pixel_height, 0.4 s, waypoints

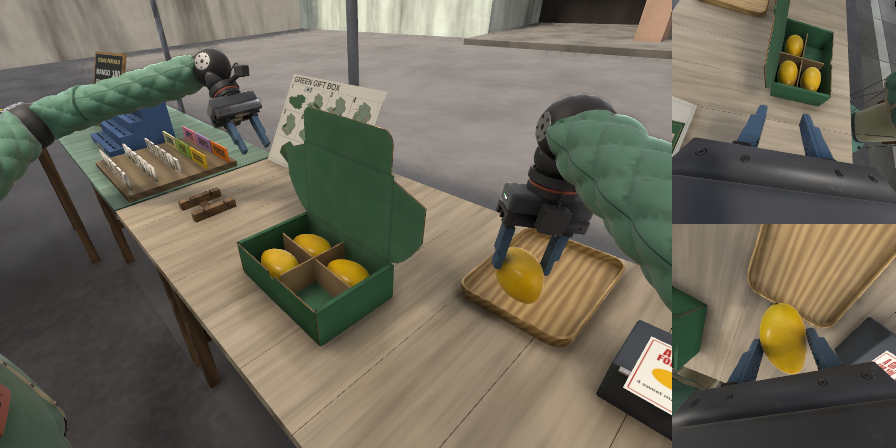R 267 379 463, -13 99 -4, 98 13 -13, 61. L -201 296 821, 46 71 -54, -76 0 -65, 46. Base. Camera 513, -3 53 85, 100 5 0

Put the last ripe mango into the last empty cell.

R446292138499467510494 L253144217 B500500500
